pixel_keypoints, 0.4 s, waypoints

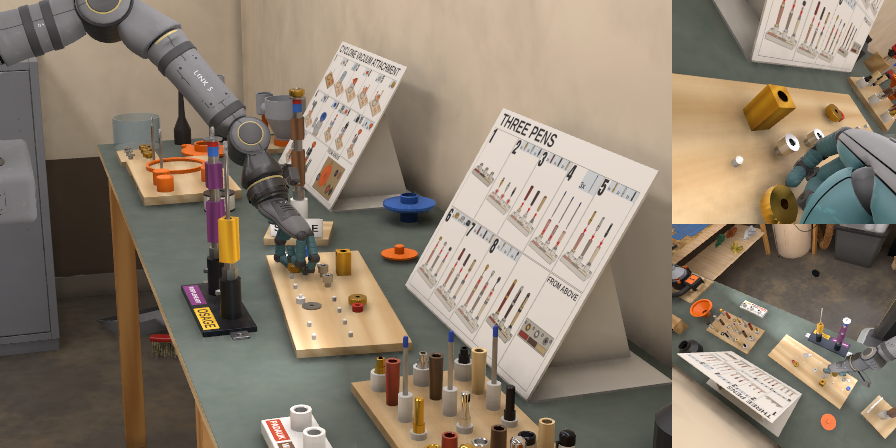R -61 74 1712, 1 96 28, 60 22 -77, 21, tips 13 16 91, 14 63 91, 6 37 62. Base. Camera 1339, -1 -96 -28

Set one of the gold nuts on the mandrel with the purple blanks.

R458457500454567498465575502t501505500i500492500m500500500 B500500500
